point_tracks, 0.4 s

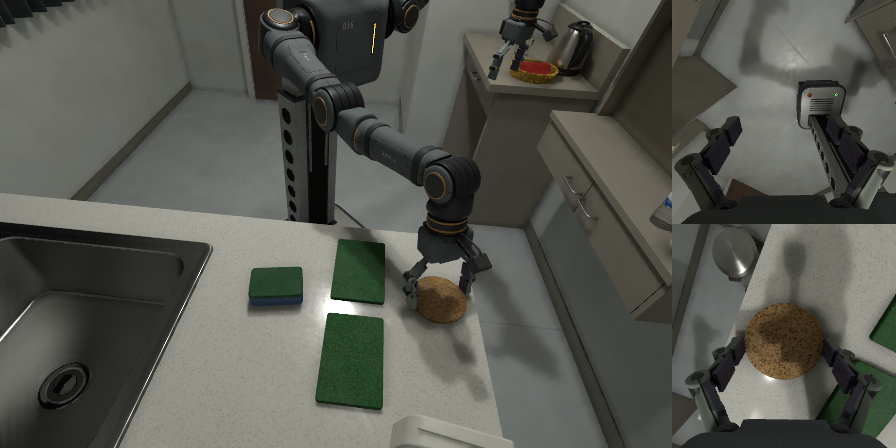R 188 132 645, 6 87 49, -95 20 -24, 98. L 491 -439 1033, -3 72 70, -78 42 -47, 106. Camera 553, 3 -72 -70
0: (443.6, 239.5, 0.586)
1: (465.2, 287.3, 0.659)
2: (408.6, 303.0, 0.631)
10: (518.1, 28.7, 0.949)
11: (489.7, 78.5, 1.003)
12: (513.6, 69.0, 1.062)

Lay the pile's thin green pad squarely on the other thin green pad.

0: (443.9, 238.3, 0.585)
1: (467.3, 285.9, 0.658)
2: (406.6, 302.6, 0.628)
10: (518.3, 28.8, 0.949)
11: (489.9, 78.7, 1.003)
12: (513.8, 69.1, 1.062)
